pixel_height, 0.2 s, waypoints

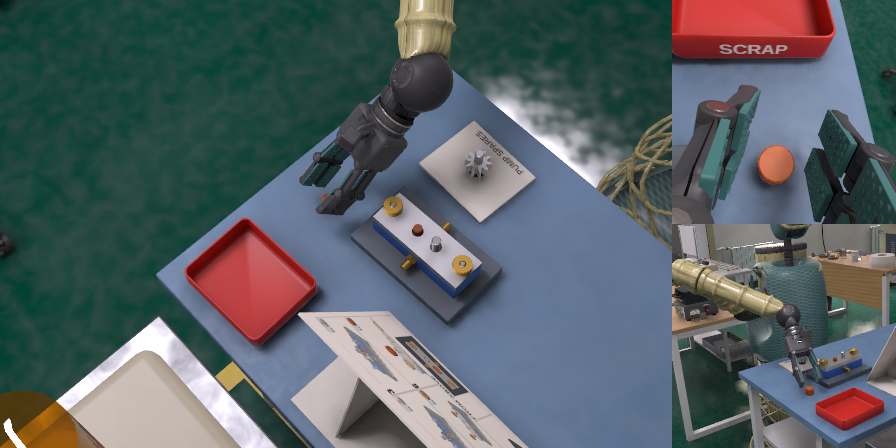R -68 1302 703, -61 72 -35, -44 6 89, 45. Camera 1360, -4 89 44, 100 4 0

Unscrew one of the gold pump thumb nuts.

R325185073481536484508
